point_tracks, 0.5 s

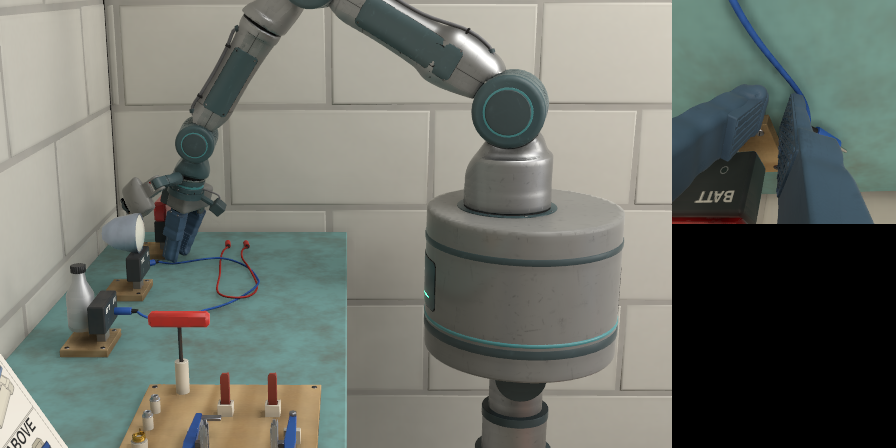R -325 59 1867, -26 88 39, -51 22 -83, 14. Base. Camera 552, 0 -97 -26
0: (183.1, 198.7, 1.819)
1: (177.1, 250.5, 1.881)
2: (165.9, 254.7, 1.853)
base: (0.000, 0.000, 0.000)

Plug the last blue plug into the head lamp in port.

0: (194.9, 200.5, 1.814)
1: (188.7, 252.5, 1.875)
2: (177.6, 256.7, 1.847)
